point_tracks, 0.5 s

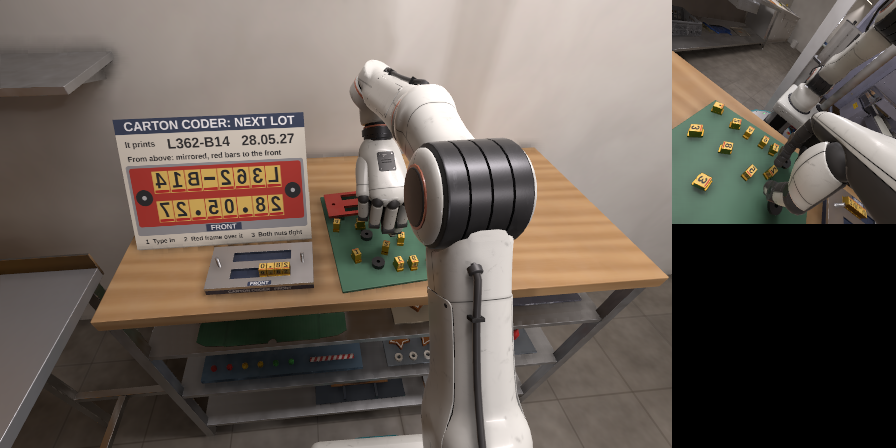R 117 3 743, 0 71 71, 14 70 -70, 17, tips 29 33 177, 30 81 178, 9 62 105, -14 57 94, -31 56 87. Base. Camera 593, 0 -73 -68
0: (393.5, 182.4, 0.658)
1: (384.6, 218.8, 0.756)
2: (388.6, 230.3, 0.730)
3: (0.029, 0.033, 0.177)
4: (0.030, 0.081, 0.178)
5: (0.009, 0.062, 0.105)
6: (-0.014, 0.057, 0.094)
7: (-0.031, 0.056, 0.087)
base: (0.000, 0.000, 0.000)

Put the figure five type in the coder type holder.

0: (404.0, 182.3, 0.668)
1: (396.2, 218.4, 0.765)
2: (396.9, 229.7, 0.739)
5: (0.009, 0.061, 0.106)
7: (-0.031, 0.055, 0.087)
